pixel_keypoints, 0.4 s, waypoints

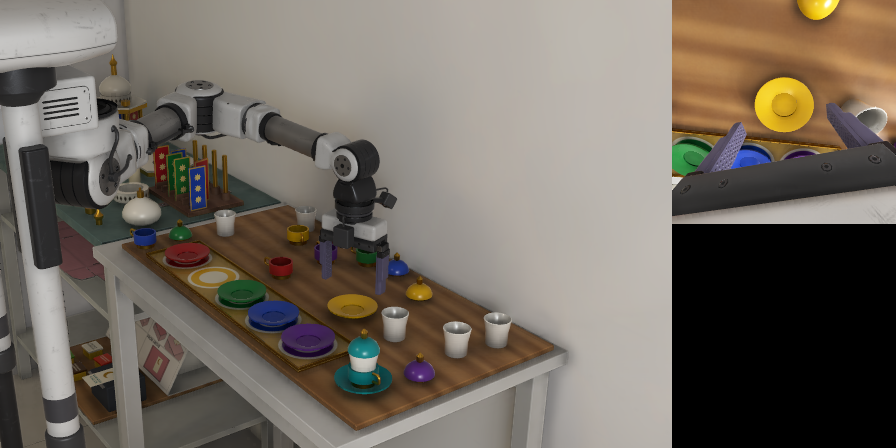R 31 100 1695, -1 93 37, 83 21 -51, 104. Base. Camera 1555, 1 -93 -37

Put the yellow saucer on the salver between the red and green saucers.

R517529511 B500500500
